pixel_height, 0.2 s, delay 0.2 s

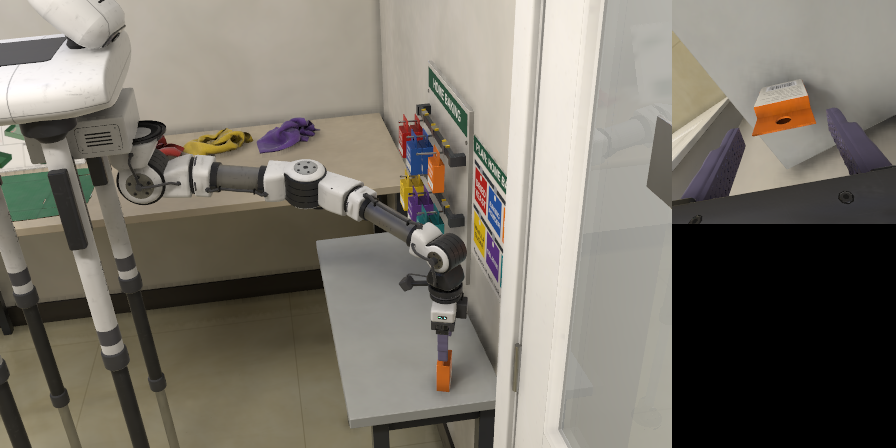R 165 981 1225, 0 100 0, 23 0 97, 74. Base. Camera 1093, -3 48 87, 100 7 0

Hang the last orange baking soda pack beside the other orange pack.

R444360063500500500501
